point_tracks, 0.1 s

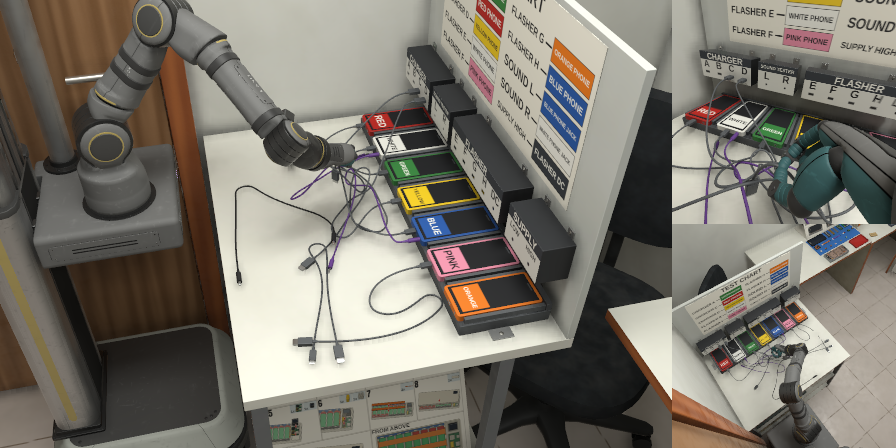R 2 -121 1430, -8 23 97, 99 -11 11, 0, tips 15 34 90, 17 41 91, 6 38 53. Base. Camera 1760, -1 -76 -65
0: (341.0, 142.8, 1.313)
1: (331.0, 163.4, 1.429)
2: (340.8, 162.4, 1.431)
3: (0.015, 0.034, 0.090)
4: (0.017, 0.041, 0.091)
5: (0.006, 0.038, 0.053)
base: (0.000, 0.000, 0.000)

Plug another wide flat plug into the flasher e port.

0: (341.2, 143.3, 1.312)
1: (331.0, 162.5, 1.428)
2: (340.8, 161.5, 1.430)
3: (0.016, 0.042, 0.085)
4: (0.018, 0.033, 0.085)
5: (0.006, 0.037, 0.053)
